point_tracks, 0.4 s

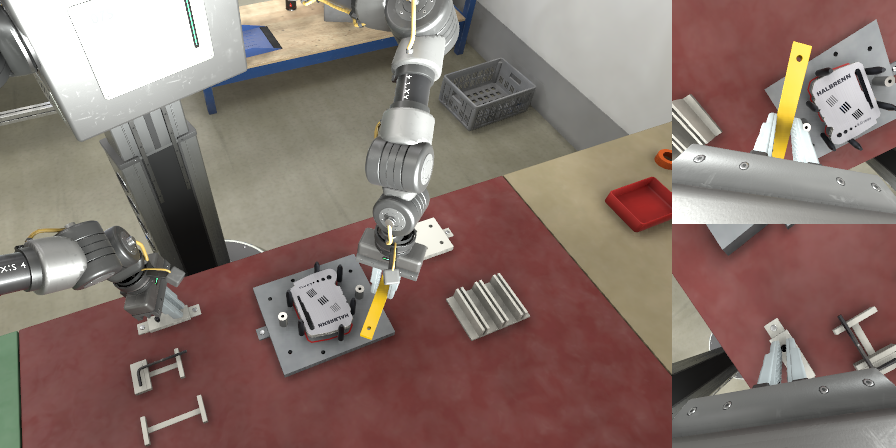R -315 168 977, 29 57 77, 5 79 -61, 9. L 89 120 927, -7 72 69, -93 -30 21, 21. Camera 911, 2 -61 -79
0: (139.3, 278.5, 0.885)
1: (176.3, 301.6, 0.986)
2: (174.1, 314.6, 0.968)
10: (392.0, 243.3, 0.844)
11: (372.0, 283.8, 0.931)
12: (393.0, 290.9, 0.923)

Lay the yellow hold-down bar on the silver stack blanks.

0: (139.1, 278.7, 0.885)
1: (175.8, 303.6, 0.983)
2: (174.3, 312.9, 0.971)
10: (354.9, 243.9, 0.843)
11: (337.9, 280.1, 0.936)
12: (348.0, 291.0, 0.922)
